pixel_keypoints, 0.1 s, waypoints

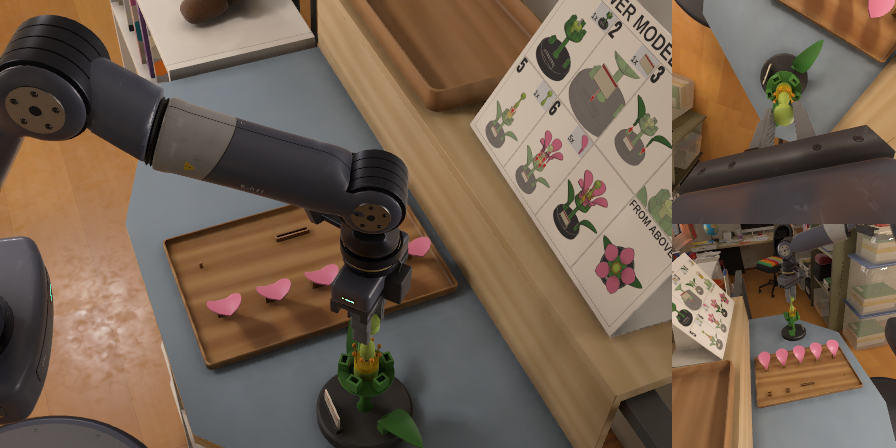R 39 120 1111, 0 69 73, 46 -65 61, 27. Base. Camera 1098, 0 -68 -73

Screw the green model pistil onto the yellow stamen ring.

R533557506524669507538634504 B500500500
